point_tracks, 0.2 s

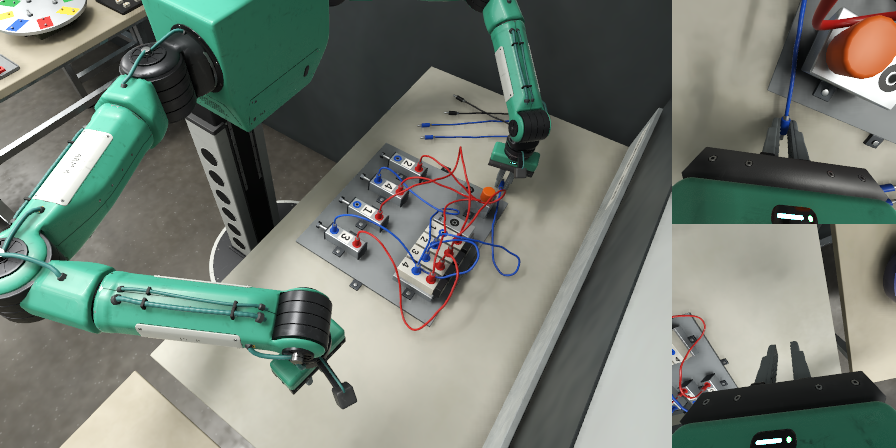R -38 245 735, 2 57 82, -69 60 -39, 20. L 453 -110 1204, 1 57 82, -92 -32 23, 12. Base. Camera 956, -1 -57 -82
0: (306.8, 345.8, 0.636)
1: (320.6, 361.6, 0.742)
2: (303.7, 379.0, 0.727)
10: (515.9, 151.7, 1.105)
11: (495.5, 180.7, 1.208)
12: (507.1, 184.2, 1.201)
base: (0.000, 0.000, 0.000)

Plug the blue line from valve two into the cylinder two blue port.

0: (306.4, 345.3, 0.636)
1: (320.4, 361.3, 0.742)
2: (303.3, 378.7, 0.727)
10: (527.9, 142.8, 1.103)
11: (508.6, 173.1, 1.204)
12: (516.0, 175.6, 1.199)
